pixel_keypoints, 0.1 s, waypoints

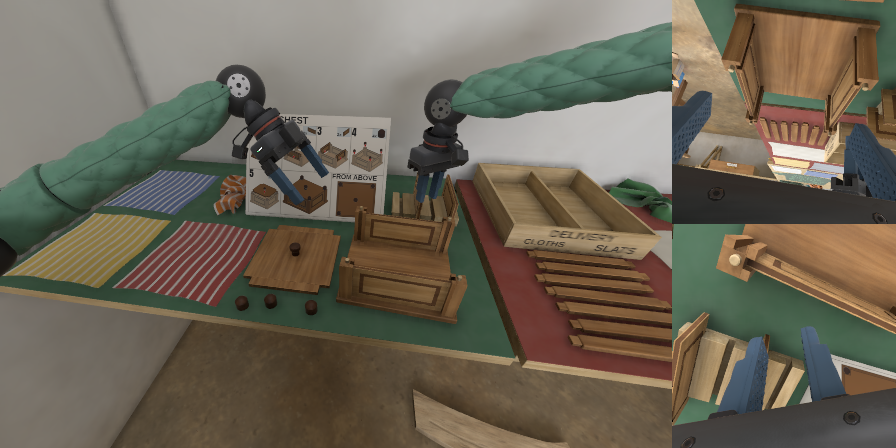R 221 -71 683, 0 80 60, -91 25 -33, 28. L -52 -83 573, 58 76 28, 37 -56 75, 110. Camera 503, 0 -80 -60

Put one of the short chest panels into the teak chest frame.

R598373566596439554579442566 L436363500
